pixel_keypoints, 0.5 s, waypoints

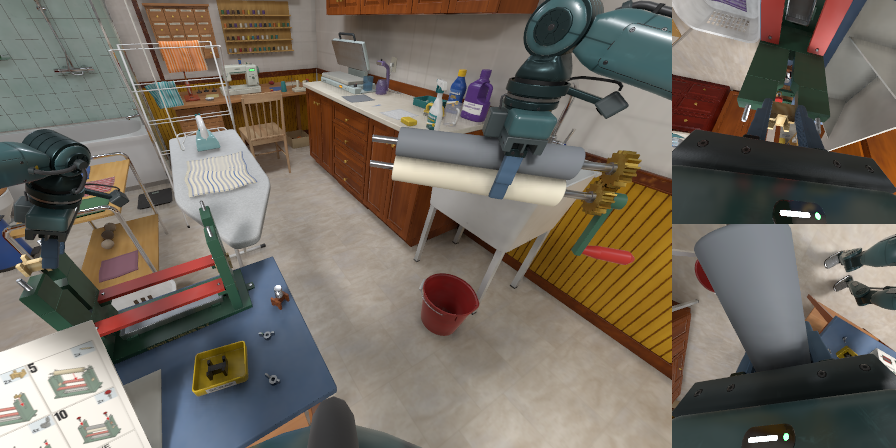R 267 -69 437, 0 79 62, -33 58 -74, 48. L -538 59 500, -43 83 36, 46 55 -70, 33. Base. Camera 624, 0 -78 -62

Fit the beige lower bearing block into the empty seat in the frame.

R692315485657420480661445496 L236495552231574572234564525 B500500500
